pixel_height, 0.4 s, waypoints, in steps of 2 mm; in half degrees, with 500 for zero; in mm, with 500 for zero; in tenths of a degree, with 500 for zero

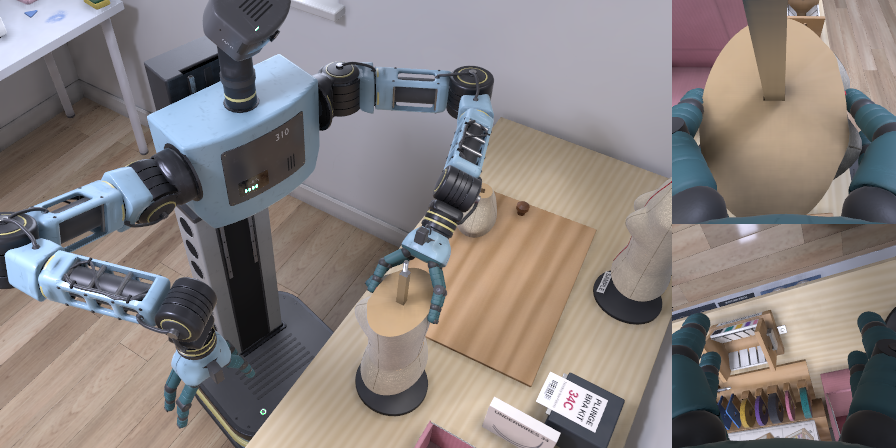R -207 943 504, 0 100 0, 75 0 66, 112, tips 19 -66 131, 19 66 131, -19 66 131, -19 -66 131. L 115 928 668, -45 59 -67, -83 0 55, 102, tips 19 52 132, 19 -66 130, -19 -64 131, -19 72 127. Base. Camera 1996, 0 74 68, 100 0 0

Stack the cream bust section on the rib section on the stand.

R209387526500500500500 L401297535500500500497t500501500i500498500m500499500r500501499 B500500500
